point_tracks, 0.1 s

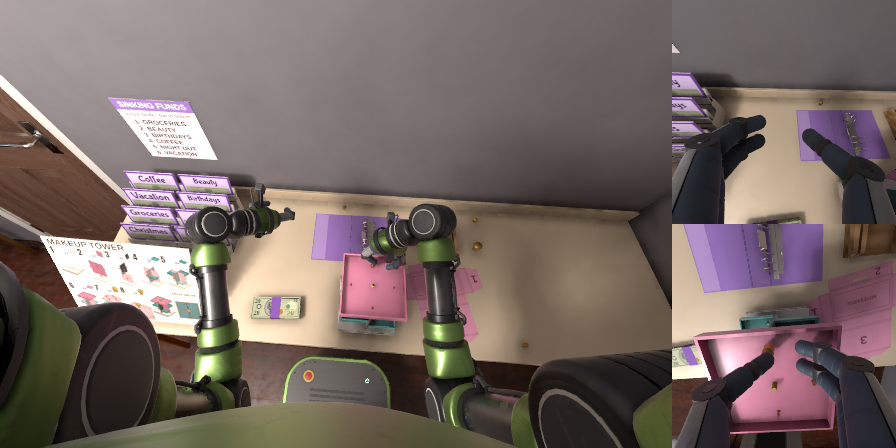R 124 103 786, -1 50 87, 100 6 -2, 22, tips 0 -19 144, 12 20 146, -12 20 147. L -164 -40 798, 11 -25 96, 99 14 -8, 40, tips 0 29 146, 12 -28 147, -12 -28 147. Base. Camera 971, 0 -50 -87
0: (388.2, 241.2, 0.682)
1: (372.9, 260.4, 0.787)
2: (388.5, 261.4, 0.786)
3: (0.000, -0.019, 0.144)
4: (0.012, 0.020, 0.146)
5: (-0.012, 0.020, 0.147)
10: (259.5, 218.7, 0.682)
11: (285.8, 210.0, 0.795)
12: (264.8, 207.0, 0.800)
13: (0.000, 0.029, 0.146)
14: (0.012, -0.028, 0.147)
15: (-0.012, -0.028, 0.147)
base: (0.000, 0.000, 0.000)

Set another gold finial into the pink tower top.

0: (387.8, 243.5, 0.693)
1: (373.0, 262.4, 0.798)
2: (389.1, 263.4, 0.796)
3: (0.000, -0.022, 0.146)
4: (0.012, 0.021, 0.146)
10: (259.6, 218.5, 0.683)
11: (285.9, 209.9, 0.796)
12: (264.8, 206.9, 0.800)
13: (0.000, 0.028, 0.145)
14: (0.012, -0.027, 0.147)
15: (-0.012, -0.027, 0.147)
